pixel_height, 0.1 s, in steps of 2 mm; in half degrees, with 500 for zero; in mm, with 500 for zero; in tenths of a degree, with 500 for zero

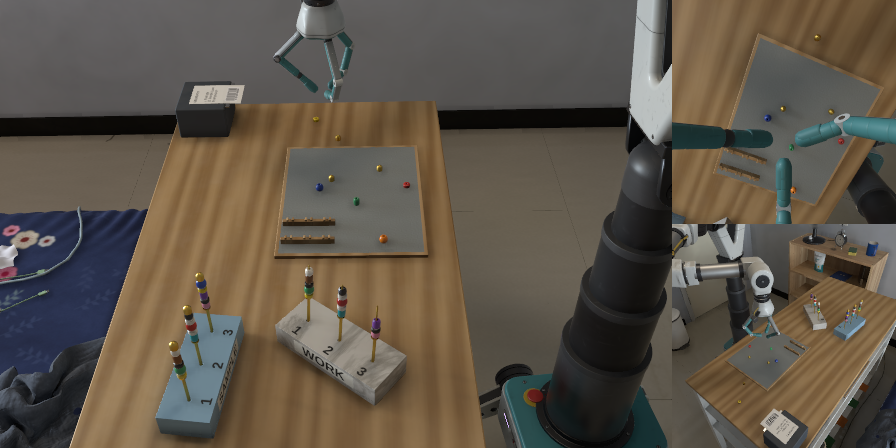R -46 744 1192, 0 100 0, 99 -1 -17, 23, tips 0 -18 167, 16 9 168, -15 9 167. Base. Camera 1729, -2 66 75, 100 4 0

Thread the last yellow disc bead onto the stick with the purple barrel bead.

R320087487501500500499t500500500i500500500m499500500
